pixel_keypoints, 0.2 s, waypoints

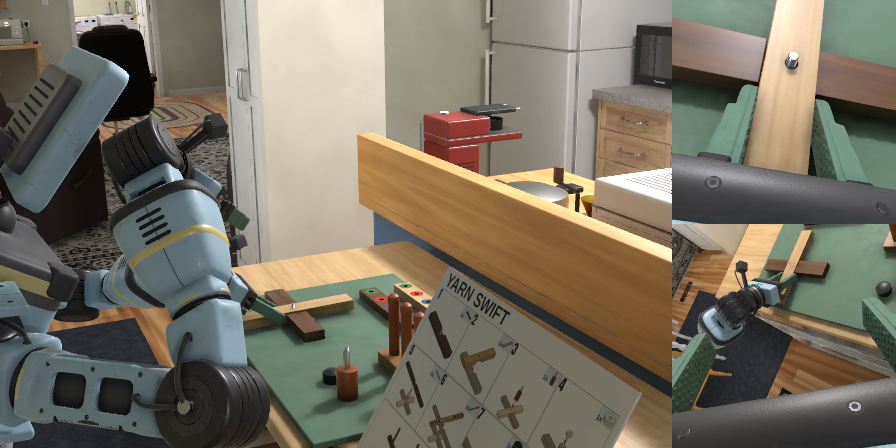R -178 -33 1267, 24 24 94, 80 50 -33, 110. L -120 169 1756, 76 48 45, 37 26 -89, 40. Base. Camera 682, -3 -96 -28

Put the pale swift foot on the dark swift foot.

R336426500 L387594502439638511435633491
